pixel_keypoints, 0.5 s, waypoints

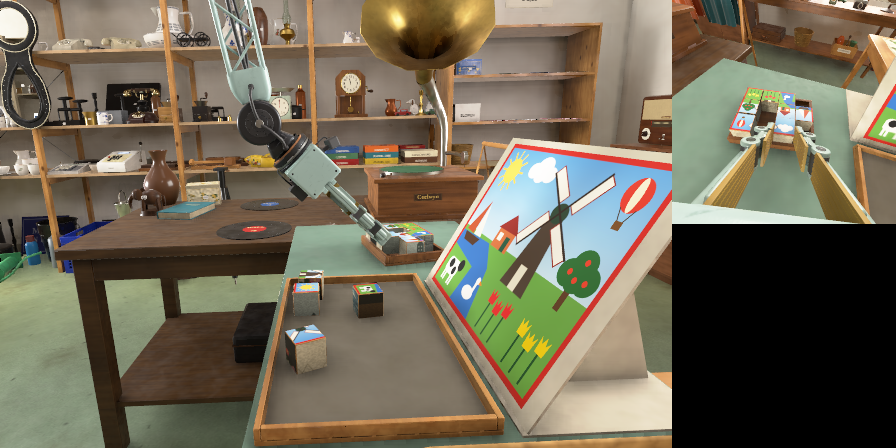R 88 15 962, 71 63 32, 22 23 -95, 39. Camera 307, -3 -97 -24

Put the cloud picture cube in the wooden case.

R499459502535508497542515506
